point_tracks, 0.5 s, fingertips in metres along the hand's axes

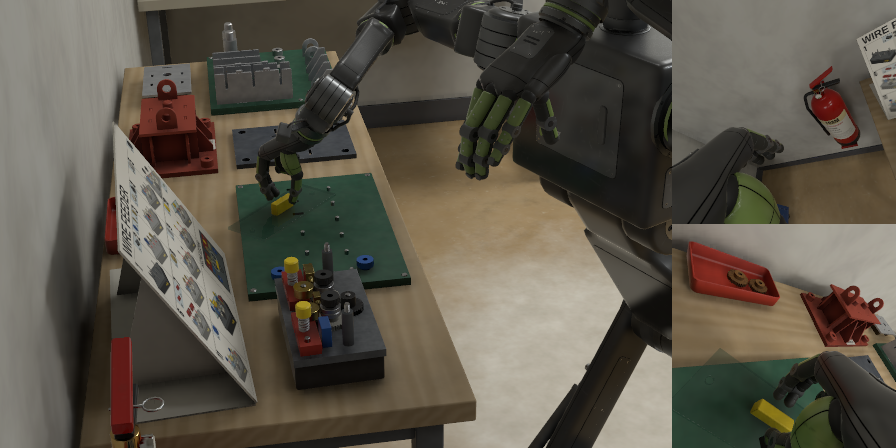R -95 -53 1915, 5 88 47, -81 -24 53, 29, tips 15 25 124, 23 69 126, 6 69 126, -10 40 66, -22 40 59. L 188 -83 1168, 4 88 47, 85 -28 45, 96, tips 15 12 123, 21 -106 124, 4 -106 125, -13 -107 122, -28 -104 102. Base. Camera 1766, -4 -88 -47
0: (276.3, 130.9, 1.858)
1: (292.2, 196.3, 1.901)
2: (270.4, 190.0, 1.928)
3 thumb: (0.015, 0.025, 0.124)
4 index: (0.023, 0.069, 0.126)
5 middle: (0.006, 0.069, 0.126)
6 ring: (-0.010, 0.040, 0.066)
7 little: (-0.022, 0.040, 0.059)
10: (512.6, 40.3, 1.111)
11: (549.3, 133.6, 1.194)
12: (466.2, 160.5, 1.142)
13 thumb: (0.015, 0.012, 0.123)
14 index: (0.021, -0.106, 0.124)
15 middle: (0.004, -0.106, 0.125)
16 ring: (-0.013, -0.107, 0.122)
17 little: (-0.028, -0.104, 0.102)
base: (0.000, 0.000, 0.000)

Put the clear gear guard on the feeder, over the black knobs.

0: (276.6, 139.0, 1.866)
1: (292.3, 204.0, 1.909)
2: (270.8, 197.6, 1.935)
3 thumb: (0.014, 0.025, 0.125)
6 ring: (-0.010, 0.041, 0.065)
10: (512.5, 40.5, 1.111)
11: (549.2, 133.8, 1.194)
12: (466.0, 160.7, 1.142)
